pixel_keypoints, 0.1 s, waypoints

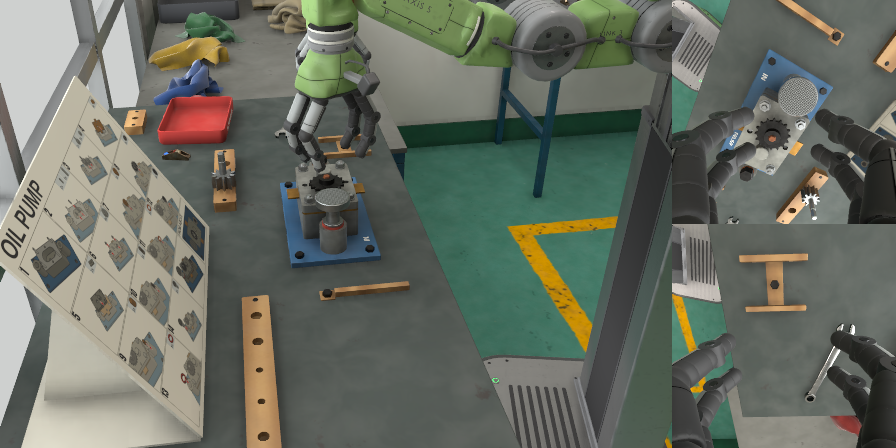R -6 -273 1330, 2 84 54, -99 9 -10, 83, tips 18 -50 147, 18 49 147, -18 49 147, -18 -49 147. L -4 -103 992, 2 84 54, -81 32 -48, 53, tips 18 35 146, 18 -34 146, -18 -34 146, -18 34 146. Base. Camera 606, -2 -84 -54

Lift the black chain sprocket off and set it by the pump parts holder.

R495189500525280501468286500t500500500i500500500m500500500r500500500 L491255527468379538517371514t500500500i500499500m500500500r500500500
